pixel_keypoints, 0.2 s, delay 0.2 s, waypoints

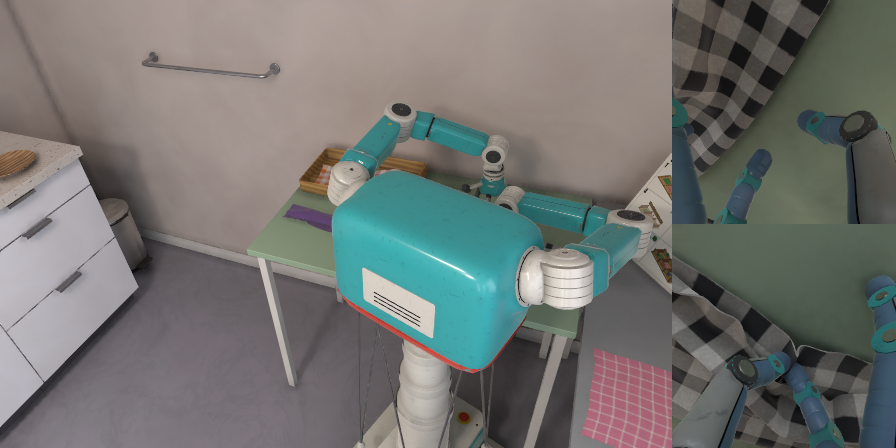R 497 98 1520, 13 73 67, -76 -36 54, 0, tips 0 -3 123, 75 0 122, 0 8 124, -75 0 122. L 484 -47 1601, 13 77 63, -86 -23 46, 31, tips 0 23 123, 95 0 110, 0 -22 123, -94 0 110. Base. Camera 1095, -9 -78 -62

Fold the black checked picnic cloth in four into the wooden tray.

R669504499668550500662546500t500522484i501500500m500468475r500500500 L664430499652474500671481496t500500500i502500499m500500500r498500498 B500500499
